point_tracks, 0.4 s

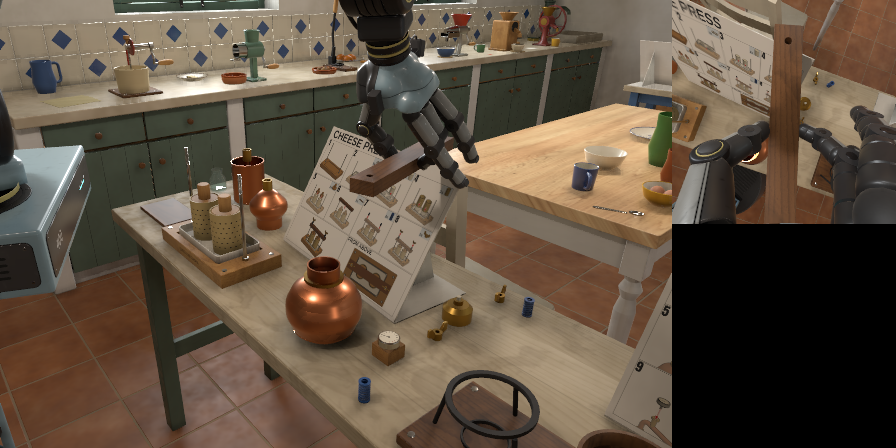R 114 -112 851, 23 69 69, 83 23 -50, 34, tips 0 -30 175, 30 95 176, 0 27 178, -30 101 174. Camera 580, 0 -91 -42
0: (394.8, 88.9, 0.768)
1: (391.1, 151.0, 0.864)
2: (421.1, 156.3, 0.837)
3: (0.000, -0.030, 0.175)
4: (0.030, 0.095, 0.176)
5: (0.000, 0.027, 0.178)
6: (-0.030, 0.101, 0.174)

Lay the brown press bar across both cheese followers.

0: (349.4, 87.1, 0.827)
1: (345.3, 145.6, 0.920)
2: (366.9, 147.7, 0.910)
3: (0.000, -0.011, 0.169)
4: (0.030, 0.096, 0.176)
5: (0.000, 0.000, 0.167)
6: (-0.030, 0.107, 0.170)
